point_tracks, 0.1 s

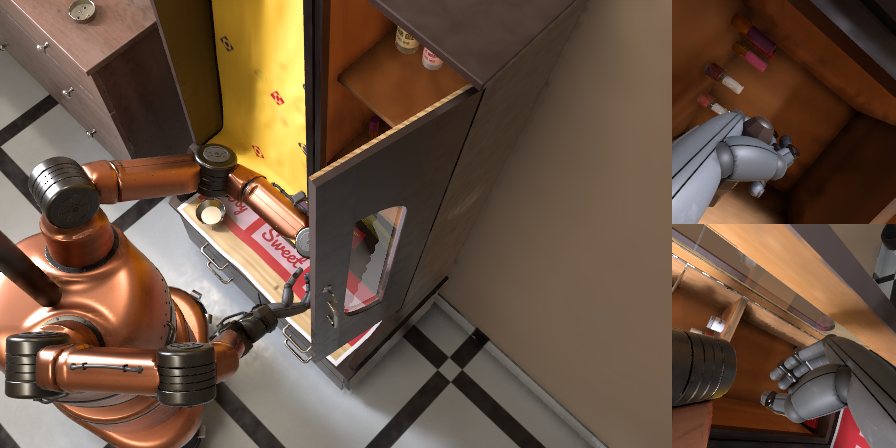R -67 110 1593, 28 -91 30, 85 38 36, 13, tips 12 27 104, 18 52 105, 3 52 105, -11 53 103. L 71 -134 1489, 34 -65 -68, -56 44 -70, 0, tips 24 -53 88, 19 -33 58, 6 -31 58, -7 -22 66. Camera 2425, 3 -39 -92
0: (287.4, 326.3, 1.557)
1: (297.3, 270.9, 1.587)
2: (310.4, 276.3, 1.599)
3: (0.012, 0.027, 0.104)
4: (0.018, 0.052, 0.105)
5: (0.003, 0.052, 0.105)
6: (-0.011, 0.053, 0.103)
10: (349.3, 197.1, 1.570)
11: (367.3, 158.9, 1.482)
12: (372.5, 155.1, 1.496)
13: (0.024, -0.053, 0.088)
14: (0.019, -0.033, 0.058)
15: (0.006, -0.031, 0.058)
16: (-0.007, -0.022, 0.066)

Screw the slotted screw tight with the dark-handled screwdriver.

0: (287.2, 326.1, 1.557)
1: (297.1, 270.7, 1.587)
2: (310.2, 276.0, 1.599)
3: (0.012, 0.026, 0.105)
5: (0.003, 0.052, 0.106)
10: (349.6, 196.7, 1.569)
11: (367.5, 158.4, 1.481)
12: (372.7, 154.7, 1.495)
13: (0.026, -0.070, 0.073)
14: (0.019, -0.033, 0.051)
15: (0.005, -0.033, 0.053)
16: (-0.006, -0.022, 0.064)
